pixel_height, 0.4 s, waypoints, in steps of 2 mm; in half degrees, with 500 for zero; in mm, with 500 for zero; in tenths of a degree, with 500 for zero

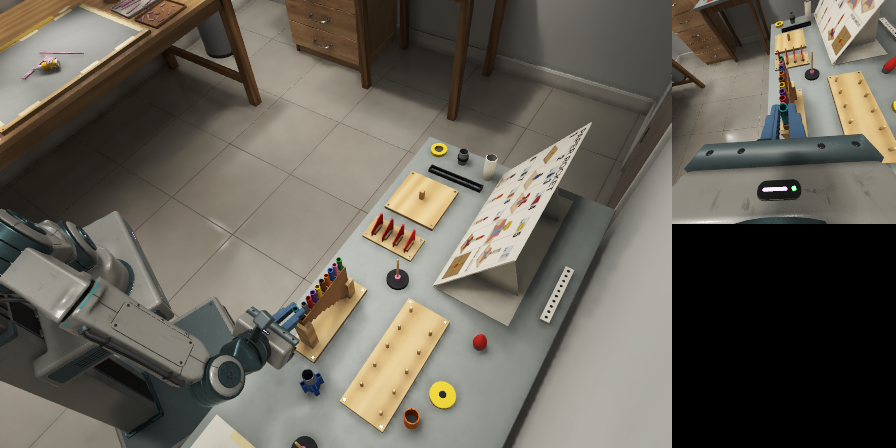R -171 821 372, 42 53 73, 81 14 -57, 11. Base. Camera 1785, -9 81 57, 99 11 0

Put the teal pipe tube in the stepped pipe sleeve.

R296312477500500500496 B500500500
